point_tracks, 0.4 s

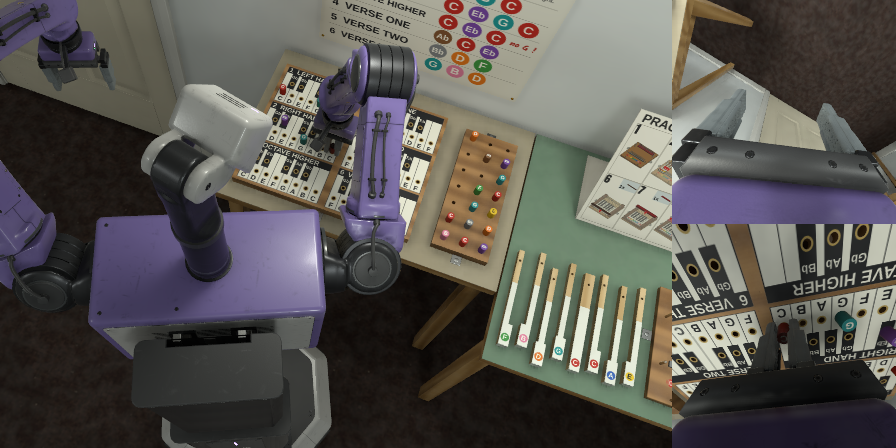R -7 -184 1447, -8 40 91, -94 -33 7, 15. L -509 -288 1219, -8 40 91, -99 4 -11, 94. Base. Camera 1290, 8 -40 -91
0: (336.1, 118.2, 1.338)
1: (338.9, 148.7, 1.446)
2: (325.1, 143.9, 1.448)
10: (64.2, 40.4, 1.110)
11: (54.3, 81.1, 1.213)
12: (112.7, 80.2, 1.225)
base: (0.000, 0.000, 0.000)

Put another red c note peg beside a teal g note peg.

0: (335.8, 119.7, 1.343)
1: (337.4, 149.4, 1.451)
2: (326.3, 145.6, 1.453)
10: (64.3, 40.3, 1.110)
11: (54.4, 81.0, 1.213)
12: (112.8, 80.2, 1.225)
